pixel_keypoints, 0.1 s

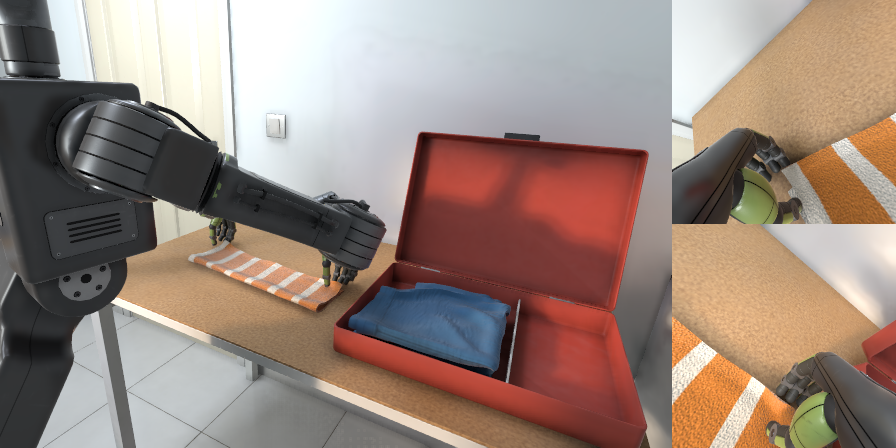R -9 145 1020, -14 98 15, 52 -6 86, 31, tips 15 24 124, 21 70 125, 4 70 125, -13 70 122, -27 72 110. L -368 53 1251, -14 98 15, -52 6 -85, 38, tips 15 -23 124, 21 -75 125, 4 -78 125, -13 -71 122, -28 -73 109. Base. Camera 501, 4 -94 -33

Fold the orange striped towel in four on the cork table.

R503515502490584498502578506t500494500i500506500m500506500r500506500l500506500 L389467502376524499393521505t500504500i500498500m500502500r500495500l500496500 B500500500
